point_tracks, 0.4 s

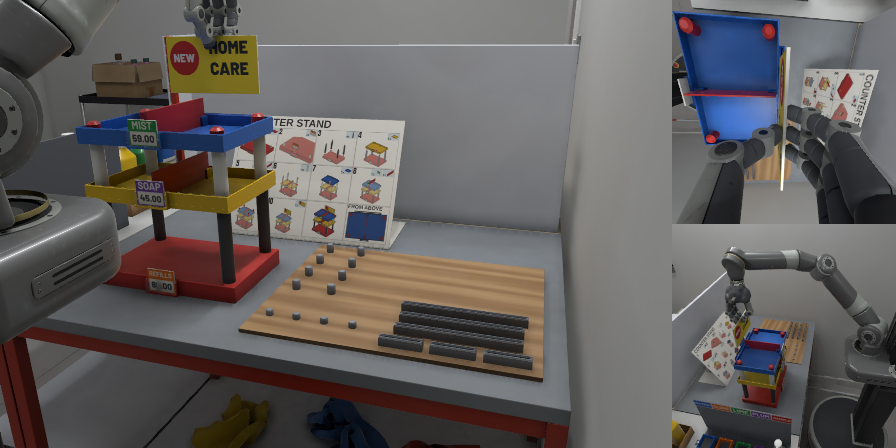R -243 -366 1149, 4 92 38, 33 -38 87, 0, tips 0 -12 175, 30 9 178, 0 9 177, -30 10 177. Base. Camera 491, -1 -94 -33
0: (202.1, -31.9, 1.103)
1: (207.5, 35.7, 1.140)
2: (212.7, 34.6, 1.158)
3: (0.000, -0.012, 0.175)
4: (0.030, 0.009, 0.178)
5: (0.000, 0.009, 0.177)
6: (-0.030, 0.010, 0.177)
base: (0.000, 0.000, 0.000)

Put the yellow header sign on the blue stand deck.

0: (192.9, -15.3, 1.120)
1: (198.6, 50.7, 1.158)
2: (203.8, 49.4, 1.175)
3: (0.000, 0.014, 0.161)
4: (0.030, -0.005, 0.171)
5: (0.000, -0.004, 0.172)
6: (-0.030, -0.004, 0.172)
